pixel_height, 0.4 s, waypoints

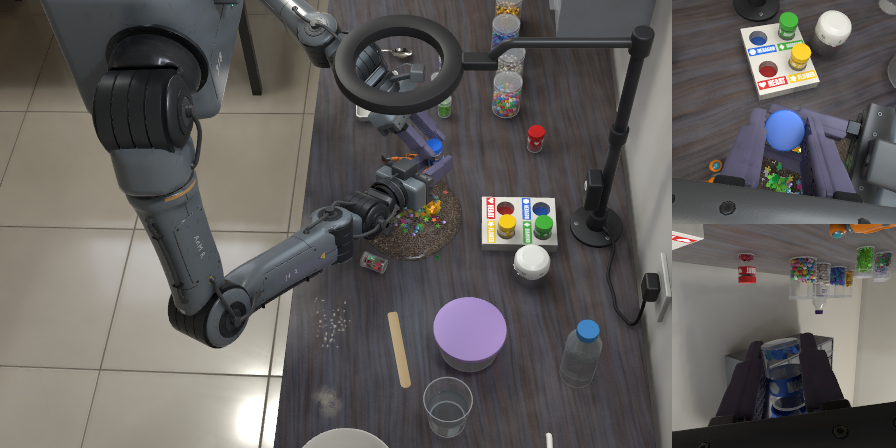R 79 1378 1115, 66 23 72, -75 17 63, 28. L 67 1334 1118, 61 71 -35, -49 0 -87, 31. Base. Camera 1498, -6 81 58, 100 8 0

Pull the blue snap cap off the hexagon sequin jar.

R437162115496499495472 L428133190500500500469
